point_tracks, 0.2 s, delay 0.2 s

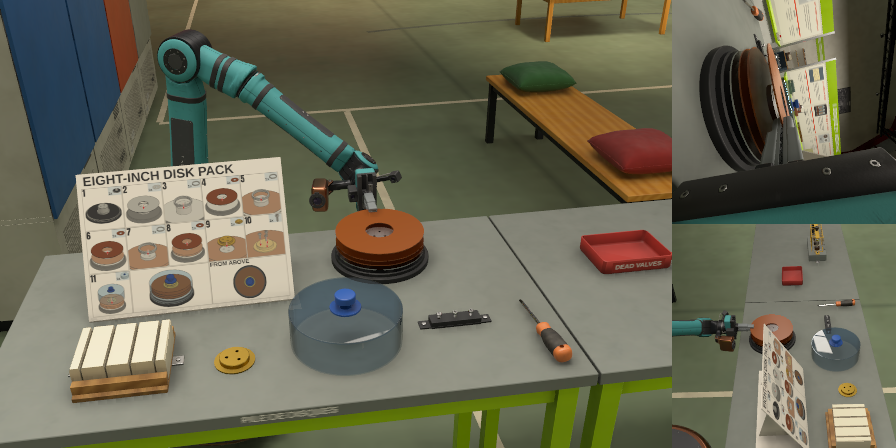R 87 -32 1630, 12 49 -86, -3 -87 -50, 1. Base. Camera 814, -3 -88 -47
0: (363.7, 187.0, 1.734)
1: (371.4, 213.3, 1.636)
2: (371.3, 205.5, 1.625)
base: (0.000, 0.000, 0.000)

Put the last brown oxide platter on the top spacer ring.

0: (363.6, 188.8, 1.737)
1: (371.4, 214.9, 1.638)
2: (371.4, 207.3, 1.628)
